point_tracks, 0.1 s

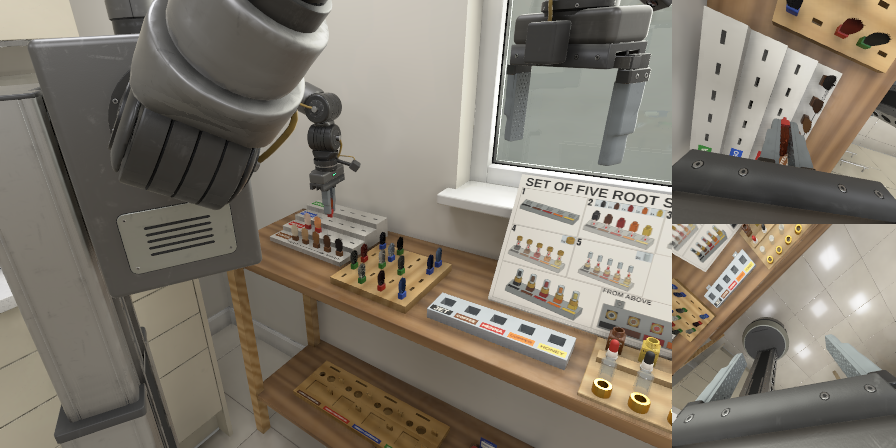R 232 -89 438, 6 91 41, 38 36 -85, 110. L -19 -45 1219, 6 91 41, -53 38 -76, 11. Base. Camera 584, -6 -91 -41
0: (577.2, 10.2, 0.389)
1: (510.7, 128.0, 0.494)
2: (615.9, 151.7, 0.383)
10: (325.7, 167.7, 1.170)
11: (325.7, 209.3, 1.208)
12: (331.5, 205.6, 1.231)
base: (0.000, 0.000, 0.000)

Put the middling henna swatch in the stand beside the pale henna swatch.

0: (577.7, 10.3, 0.389)
1: (511.0, 128.1, 0.494)
2: (616.4, 151.9, 0.383)
10: (323.5, 168.5, 1.183)
11: (324.3, 208.9, 1.225)
12: (328.7, 206.7, 1.239)
